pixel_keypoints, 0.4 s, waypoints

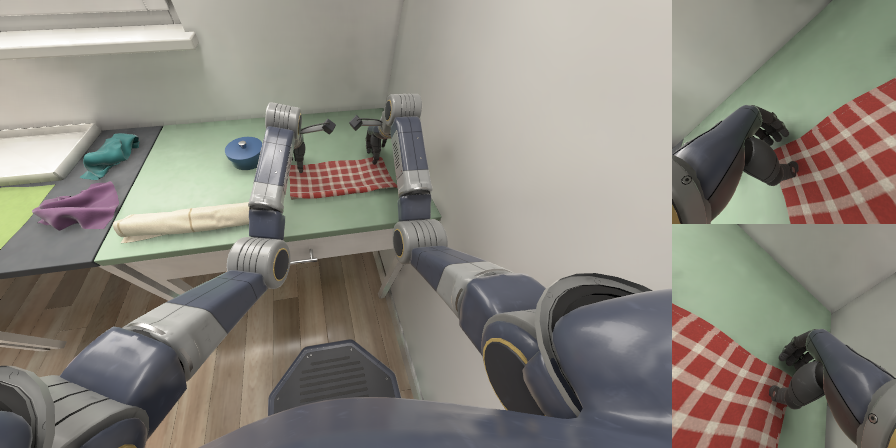R 122 -230 745, 0 58 81, -14 -80 58, 42, tips 15 18 125, 21 75 125, 4 75 125, -13 76 122, -28 78 110. L -114 -196 719, 0 57 82, 16 81 -57, 41, tips 14 -19 124, 21 -75 125, 4 -75 125, -13 -76 122, -28 -77 109. Base. Head -9 54. Camera 1298, 0 -58 -82

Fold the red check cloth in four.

R542339489539402487533381494t500499500i500500500m500500500r500500500l500500500 L457350488464414486463393494t500500500i500500500m500500500l500500500 B500500500 E497495
